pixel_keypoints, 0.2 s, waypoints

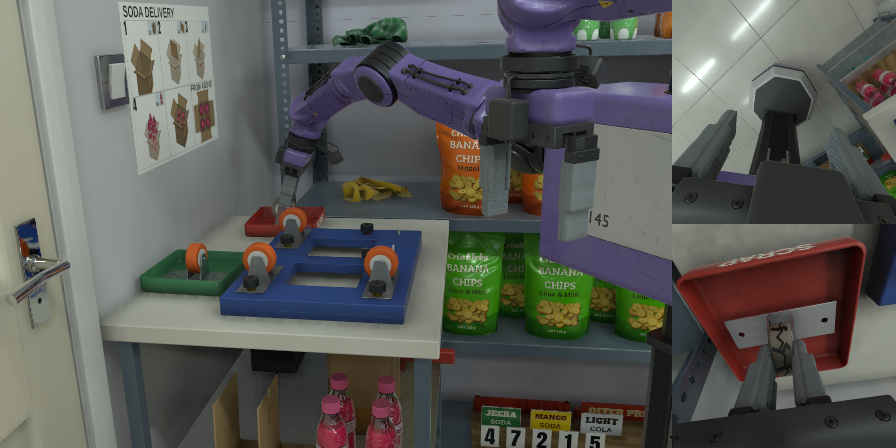R -114 -58 1552, -27 91 31, -14 28 -95, 20. L 191 -10 658, 3 96 28, -48 -23 85, 94. Base. Camera 447, -3 -96 -28

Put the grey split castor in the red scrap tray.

R463392501451463495449466507 L699299500
